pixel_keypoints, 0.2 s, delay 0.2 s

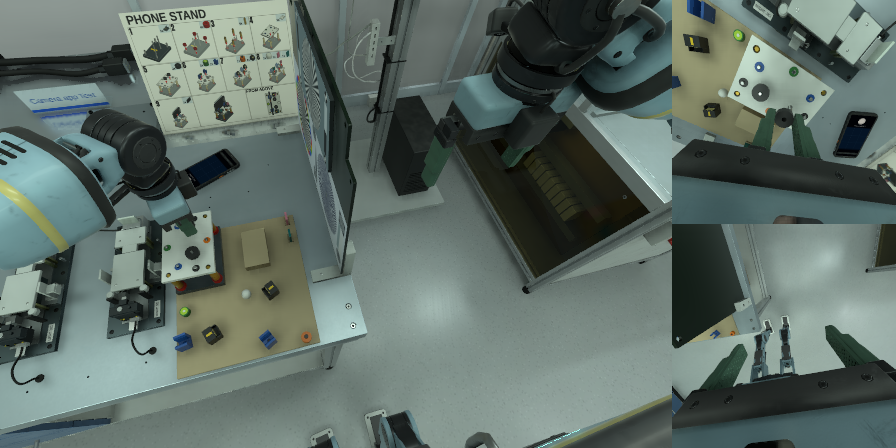R 176 -76 404, -4 49 87, 95 -24 18, 110. L -280 -2 585, -4 49 87, -54 -74 40, 25. Base. Camera 655, 4 -50 -87

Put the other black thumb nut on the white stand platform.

R685289503589427502676396502 L322438526346486516355504527 B500500500
